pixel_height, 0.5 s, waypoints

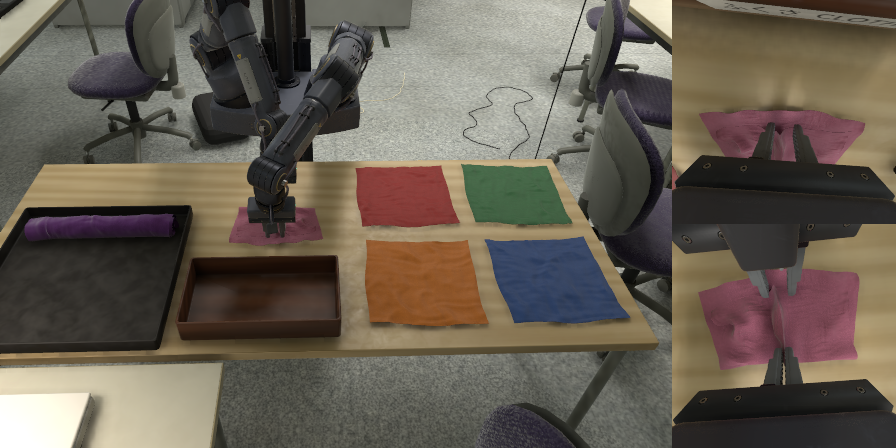R -148 903 1068, 1 96 -28, -100 0 -4, 4. L -144 906 971, -1 97 23, -100 0 -4, 26. Base. Camera 927, 1 67 74, 100 -1 0

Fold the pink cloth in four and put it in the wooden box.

R275206023500500500503 L274232019500500500523 B500500500
